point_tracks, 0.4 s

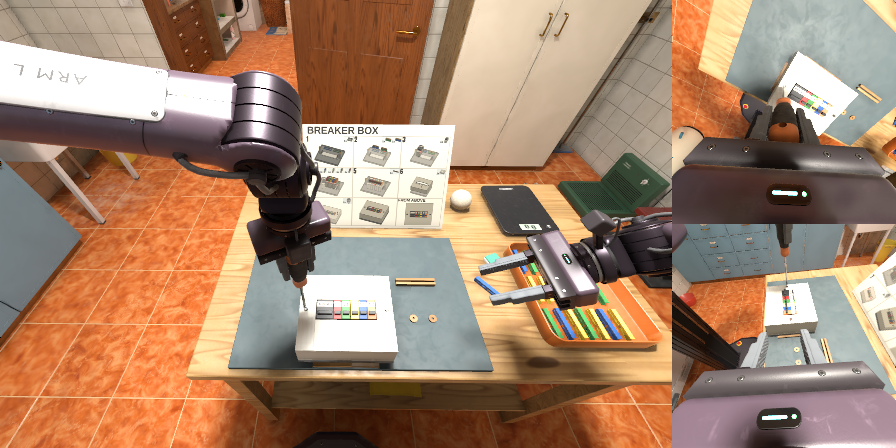R 265 101 473, -86 33 39, 2 -74 67, 46. L -66 75 480, 0 67 74, 91 -32 28, 33. Base. Camera 651, 0 -67 -74
0: (576.4, 263.6, 0.426)
1: (498.6, 300.9, 0.451)
2: (484.8, 266.1, 0.495)
10: (287.4, 219.3, 0.391)
11: (310.8, 261.4, 0.487)
12: (281.8, 272.5, 0.472)
base: (0.000, 0.000, 0.000)

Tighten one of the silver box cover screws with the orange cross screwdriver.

0: (576.3, 263.4, 0.426)
1: (498.6, 300.9, 0.451)
2: (484.8, 266.1, 0.495)
10: (289.3, 219.2, 0.390)
11: (299.4, 262.0, 0.486)
12: (295.9, 271.9, 0.473)
